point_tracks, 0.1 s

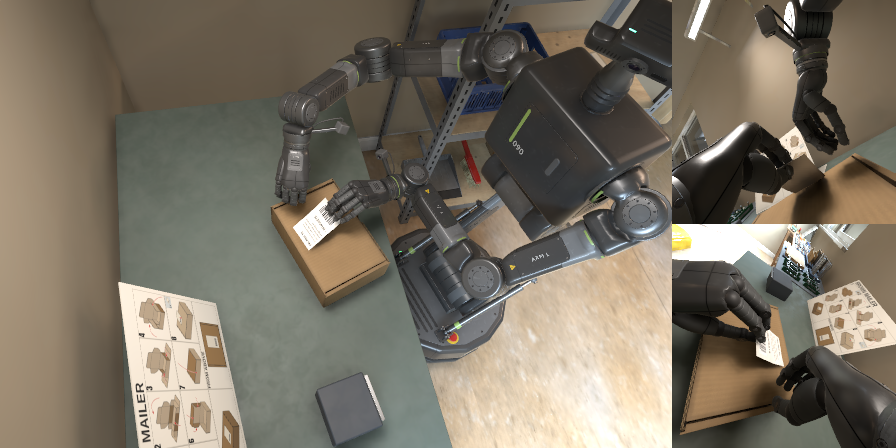R -91 -77 1189, -9 43 90, -6 90 -44, 14, tips 15 32 124, 21 62 125, 4 61 125, -13 62 122, -28 64 109. L -10 -36 1159, -80 56 21, 38 21 90, 0, tips 16 -42 123, 21 -52 125, 4 -53 125, -13 -48 122, -28 -51 110. Base. Camera 1960, 9 -46 -88
0: (299.6, 166.6, 1.081)
1: (299.3, 186.4, 1.197)
2: (298.0, 198.4, 1.182)
3: (0.015, 0.032, 0.124)
4: (0.021, 0.062, 0.125)
5: (0.004, 0.061, 0.125)
6: (-0.013, 0.062, 0.122)
7: (-0.028, 0.064, 0.109)
10: (371.4, 180.1, 1.134)
11: (332.6, 209.3, 1.168)
12: (329.4, 207.4, 1.150)
13: (0.016, -0.042, 0.123)
14: (0.021, -0.052, 0.125)
15: (0.004, -0.053, 0.125)
16: (-0.013, -0.048, 0.122)
17: (-0.028, -0.051, 0.110)
base: (0.000, 0.000, 0.000)

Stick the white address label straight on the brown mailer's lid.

0: (299.6, 166.8, 1.081)
1: (299.3, 186.5, 1.197)
2: (298.0, 198.6, 1.182)
4: (0.021, 0.061, 0.125)
10: (372.4, 181.6, 1.145)
11: (335.6, 211.1, 1.187)
12: (332.1, 209.6, 1.170)
13: (0.018, -0.057, 0.117)
14: (0.020, -0.041, 0.120)
15: (0.005, -0.048, 0.123)
16: (-0.013, -0.049, 0.122)
base: (0.000, 0.000, 0.001)
